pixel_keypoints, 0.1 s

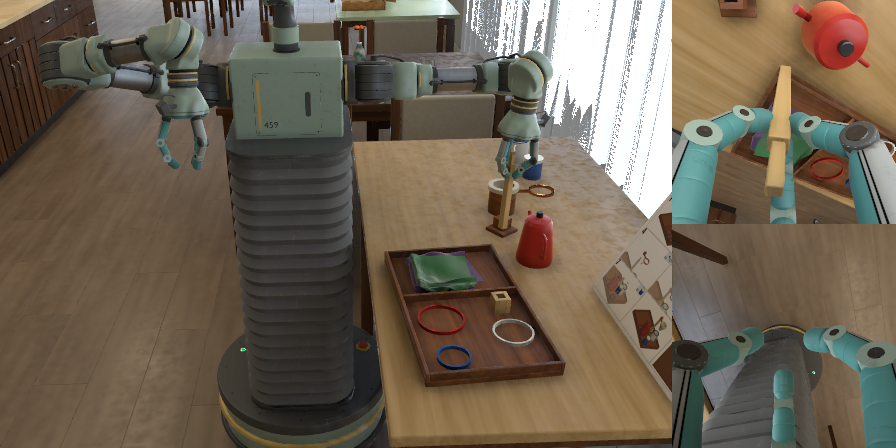R -302 -129 1406, 3 97 24, -71 -15 69, 38, tips 0 -27 147, 23 13 146, -23 13 147. L 410 -122 1611, -8 89 44, 92 24 -32, 11, tips 0 12 146, 16 -9 146, -9 -7 145. Base. Camera 883, -2 -88 -47

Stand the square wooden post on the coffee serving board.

R349317500362407499344403502t500500500i500500501m499501500 L682362461676440463667436461t501489494i485513490m509504496 B500500500
